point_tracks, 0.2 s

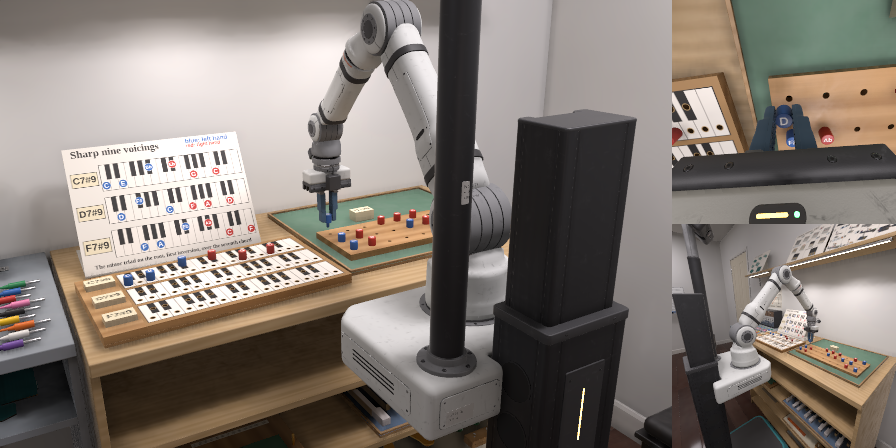R -21 -19 1624, 2 95 32, 88 -16 44, 17. Base. Camera 586, -2 -94 -33
0: (325.6, 168.3, 1.586)
1: (320.0, 216.4, 1.616)
2: (333.3, 214.0, 1.632)
base: (0.000, 0.000, 0.000)

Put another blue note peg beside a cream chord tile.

0: (314.3, 163.7, 1.557)
1: (312.4, 212.4, 1.591)
2: (319.8, 211.0, 1.600)
base: (0.000, 0.000, -0.001)
